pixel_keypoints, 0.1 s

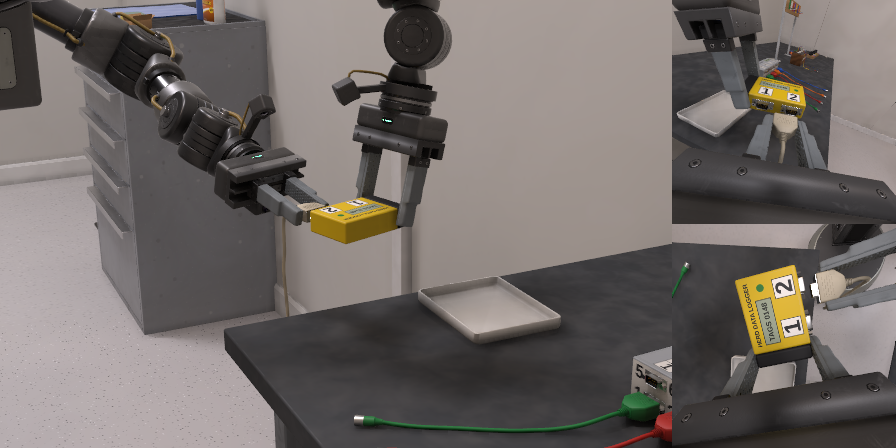R 59 -18 1259, -19 97 14, -65 -23 73, 65. L -36 -16 1274, 64 46 -62, -76 22 -61, 30. Camera 517, -2 -95 -31

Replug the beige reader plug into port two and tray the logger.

R568330502570485506529465500 L412419498462482505475477491
